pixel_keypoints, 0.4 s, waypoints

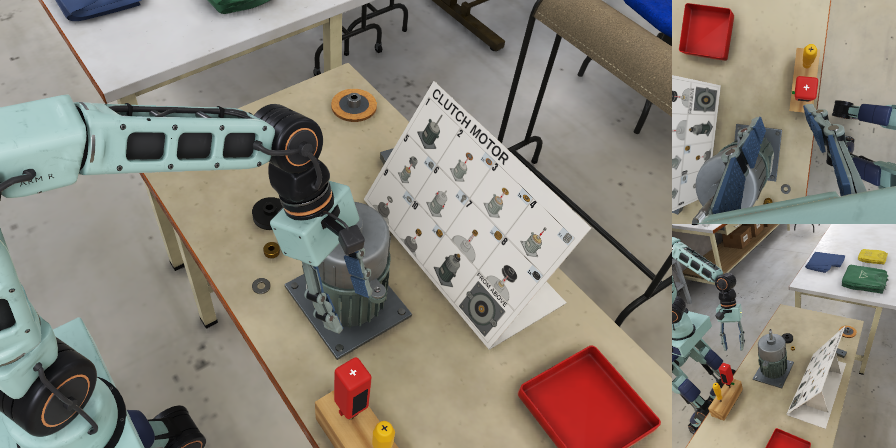R 14 107 958, 26 73 63, -59 64 -50, 60. Base. Camera 1130, 0 -62 -79

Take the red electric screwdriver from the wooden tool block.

R496595513539677488491719502
